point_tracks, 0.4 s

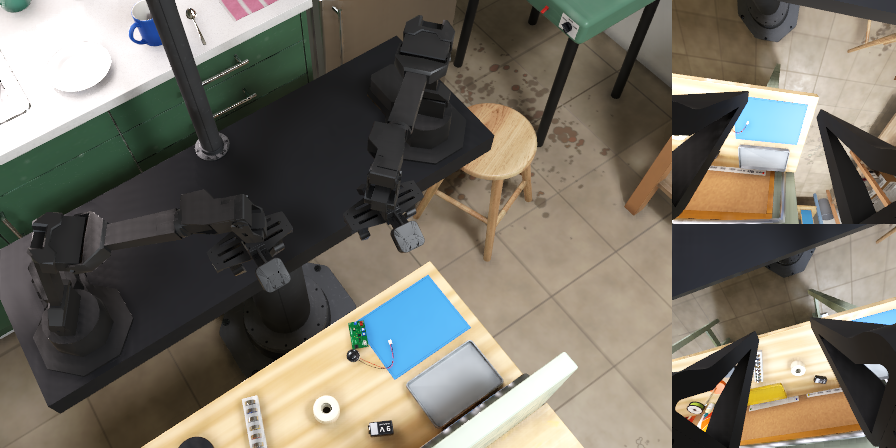R -147 71 1244, 3 44 90, 85 -48 21, 50. L 91 9 1320, 4 46 89, 89 -43 18, 66. Camera 1362, -4 -48 -88
0: (246.7, 233.5, 1.136)
1: (239.7, 270.3, 1.236)
2: (272.6, 251.8, 1.251)
10: (382.2, 197.9, 1.213)
11: (399.9, 218.5, 1.327)
12: (361.8, 237.1, 1.312)

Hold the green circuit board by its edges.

0: (256.7, 235.4, 1.152)
1: (250.6, 274.8, 1.249)
2: (283.9, 257.7, 1.262)
10: (390.2, 218.5, 1.223)
11: (403.6, 240.4, 1.335)
12: (371.6, 253.9, 1.323)
